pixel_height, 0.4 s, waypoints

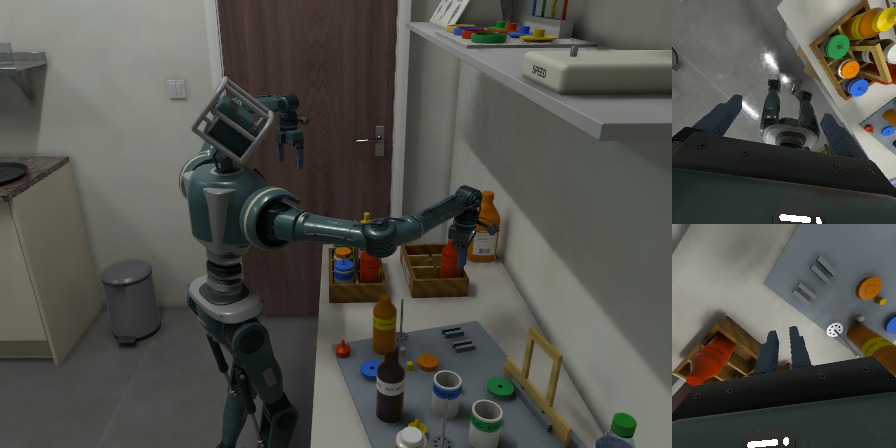R 370 755 1396, 0 100 0, -44 0 -90, 17. L -168 567 1814, 0 100 0, 62 0 -78, 110. Base. Camera 982, 0 41 91, 100 1 0

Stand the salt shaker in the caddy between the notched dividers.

R461262226500500500500 L289161416500500500500 B500501422
